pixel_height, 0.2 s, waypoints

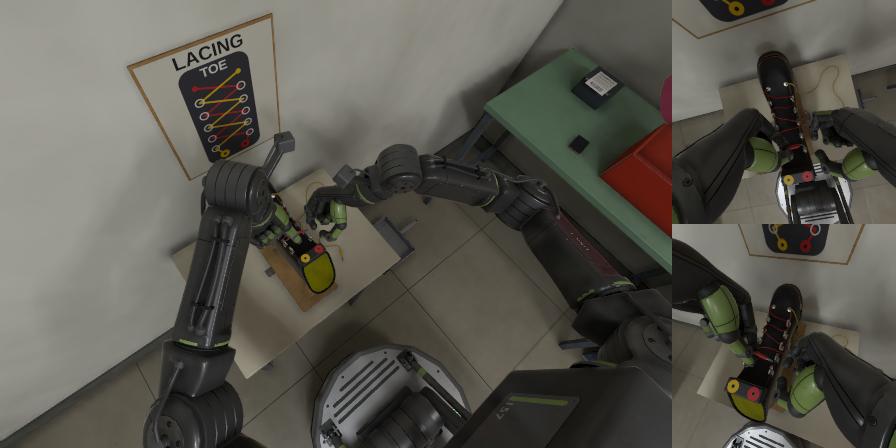R 29 621 263, -26 76 -59, -58 37 72, 6, tips 18 32 107, 18 62 108, 7 43 74, -10 40 66, -21 39 60. L -18 591 243, 64 74 -21, 60 -65 -47, 0, tips 15 -41 125, 17 -52 126, 7 -44 68, -10 -41 61, -22 -40 55. Base. Camera 800, 10 90 42, 99 -11 0

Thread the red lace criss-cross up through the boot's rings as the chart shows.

R316234179500500500499t500500500i500500500m500500500l500500500 L293238206498500502500t500496498i501505498m500500500r500500500l500500500 B500500500
